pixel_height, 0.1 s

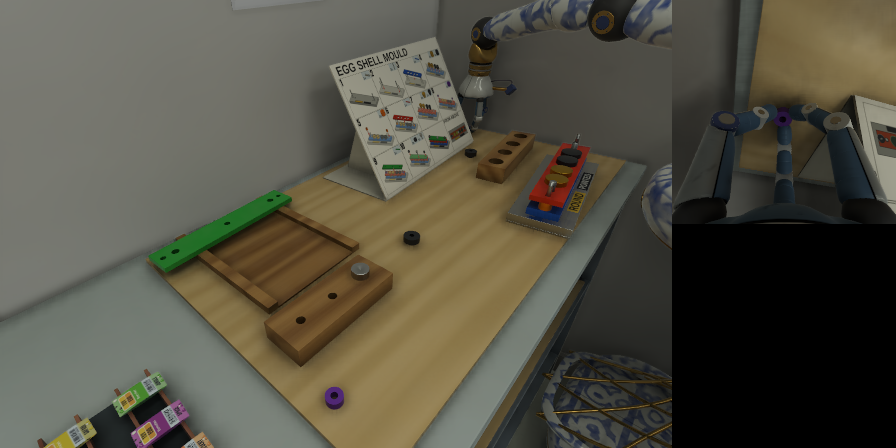R 381 397 1099, -2 100 2, -84 0 -55, 18, tips 0 -18 146, 14 8 146, -15 9 146. Base. Camera 425, -3 55 83, 100 5 0

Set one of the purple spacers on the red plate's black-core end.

R474122044500498500485t500506498i493496496m507495496 B500500500
